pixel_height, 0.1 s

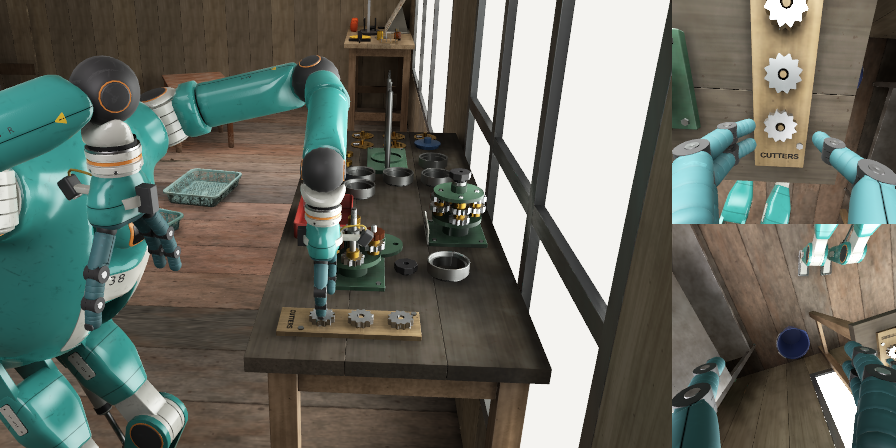R -241 386 684, 1 100 0, 33 0 94, 126, tips 0 -75 146, 12 74 147, -12 74 147. L -18 574 979, 0 100 1, -6 1 -100, 61, tips 0 40 146, 12 -39 146, -12 -38 146. Base. Camera 633, 0 41 91, 100 -1 0

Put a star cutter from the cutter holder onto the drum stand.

R132284247 L322300051500500500500t500500500i500500500m500500500 B500500500
